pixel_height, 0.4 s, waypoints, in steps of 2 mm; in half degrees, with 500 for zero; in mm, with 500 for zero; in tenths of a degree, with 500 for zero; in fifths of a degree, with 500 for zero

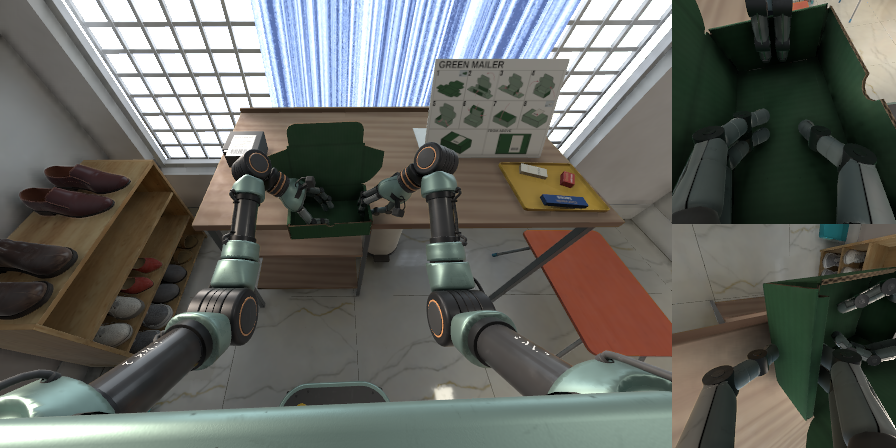R 88 534 464, -55 83 12, -84 -55 -5, 8, tips 0 -13 144, 12 11 145, -12 13 145. L -30 538 458, 70 71 3, -10 15 -98, 31, tips 0 25 145, 12 -24 146, -12 -24 146. Base. Head -2 52. Camera 1340, 0 79 61, 100 0 0

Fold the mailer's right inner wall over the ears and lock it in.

R365212398501500482492t500519491i500490495m500487494 L325215396499500501503t500502501i500500501m500499501 B500500500 E500501
